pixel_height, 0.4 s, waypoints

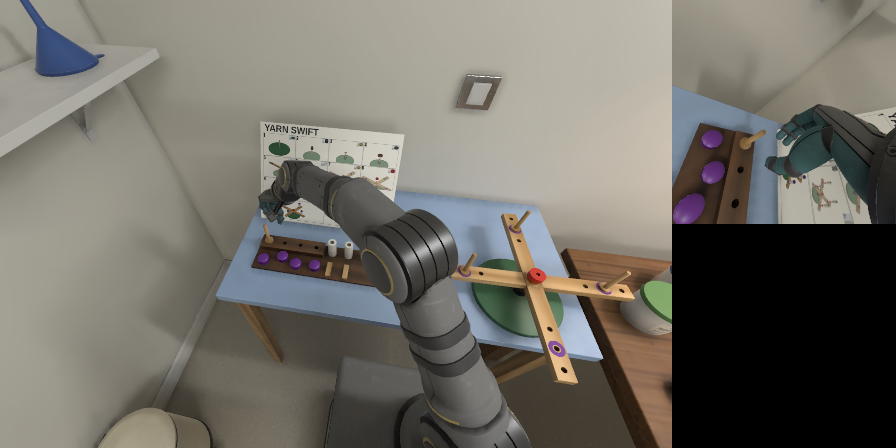R -164 545 486, 0 100 0, -76 1 65, 28, tips 12 19 104, 18 59 105, 4 60 105. Base. Camera 681, 0 76 65, 100 0 0

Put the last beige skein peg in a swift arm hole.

R261220123500498500500t500500500i500499500m500500500 B500500500
